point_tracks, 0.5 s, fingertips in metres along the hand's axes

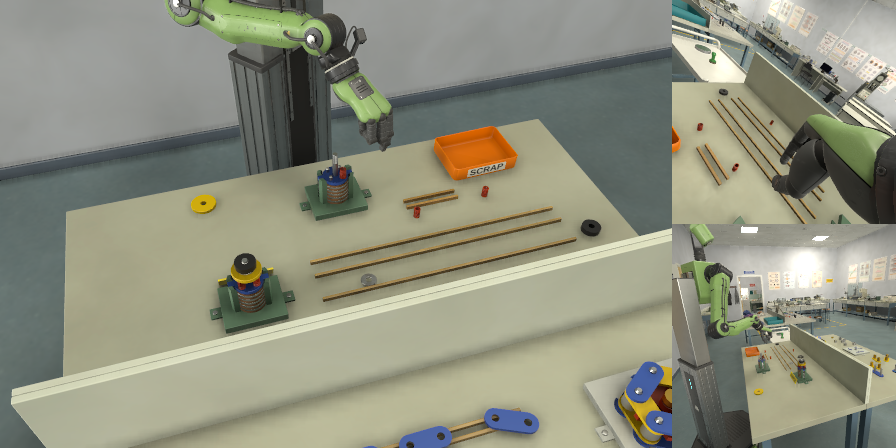R 78 -160 1190, 12 71 70, 63 49 -61, 9, tips 15 30 124, 15 64 126, 6 43 74, -10 40 66. Base. Camera 1749, -1 -69 -72
0: (370.4, 86.5, 1.106)
1: (370.6, 137.0, 1.198)
2: (380.7, 143.2, 1.181)
3 thumb: (0.015, 0.030, 0.124)
4 index: (0.015, 0.064, 0.126)
5 middle: (0.006, 0.043, 0.074)
6 ring: (-0.010, 0.040, 0.066)
base: (0.000, 0.000, 0.000)

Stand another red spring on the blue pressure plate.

0: (370.4, 86.4, 1.107)
1: (370.5, 136.9, 1.199)
2: (380.6, 143.0, 1.182)
4 index: (0.015, 0.063, 0.125)
base: (0.000, 0.000, 0.210)
